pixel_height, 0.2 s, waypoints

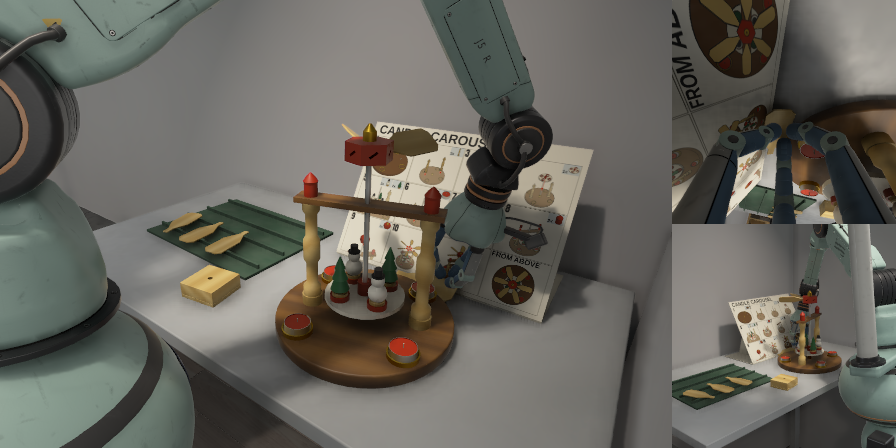R 187 349 597, -16 96 22, -81 0 -58, 8, tips 0 -12 147, 10 6 147, -10 6 147. Base. Camera 399, 0 40 92, 100 -1 0

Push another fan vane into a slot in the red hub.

R451276041500500500499t500500500i500500500m500500500 B500500500
